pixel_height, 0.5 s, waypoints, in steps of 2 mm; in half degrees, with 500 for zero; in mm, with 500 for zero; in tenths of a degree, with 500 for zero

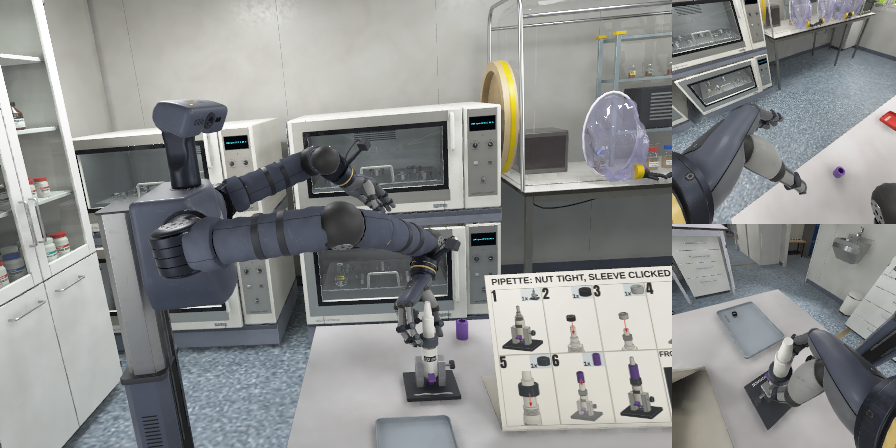R 157 525 987, 25 88 -40, -85 0 -52, 48, tips 15 15 124, 23 78 126, 6 79 125, -10 40 66, -22 39 60. L 107 310 1298, 51 84 -18, -34 0 -94, 96, tips 15 12 123, 21 -106 124, 4 -106 125, -13 -107 122, -28 -104 102. Base. Camera 1554, -2 25 97, 100 8 0

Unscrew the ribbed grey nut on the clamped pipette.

R427335515501548500501t500499500i500500500l500500500 L384210622t500500500i500500500m500500500 B500500500
